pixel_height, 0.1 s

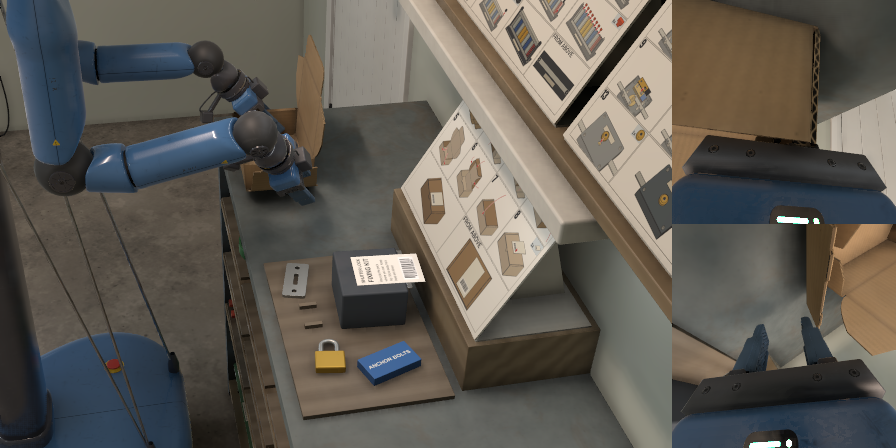R -27 1032 1546, 36 79 50, -17 -47 87, 45. L -95 1099 1877, 63 76 13, -20 0 98, 13. Base. Camera 1124, 2 59 81, 100 -3 0

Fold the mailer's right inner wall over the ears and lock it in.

R303190079501500499500 L275128018500500497487 B500500500
